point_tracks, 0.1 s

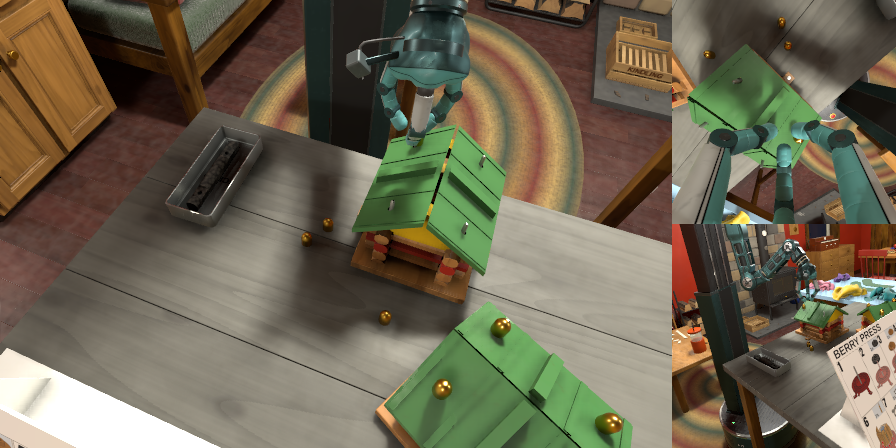R 106 -133 575, -1 56 83, 14 -82 56, 20, tips 0 -18 151, 16 9 152, -16 9 152. Base. Camera 590, 2 -57 -82
0: (430.2, 45.3, 0.476)
1: (412.0, 135.9, 0.564)
2: (413.1, 115.7, 0.586)
3: (0.000, -0.018, 0.151)
4: (0.016, 0.009, 0.152)
5: (-0.016, 0.009, 0.152)
base: (0.000, 0.000, 0.000)

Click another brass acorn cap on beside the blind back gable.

0: (416.5, 74.1, 0.442)
1: (396.9, 166.0, 0.530)
2: (402.5, 142.1, 0.554)
3: (0.000, -0.020, 0.152)
4: (0.017, 0.010, 0.152)
5: (-0.017, 0.010, 0.152)
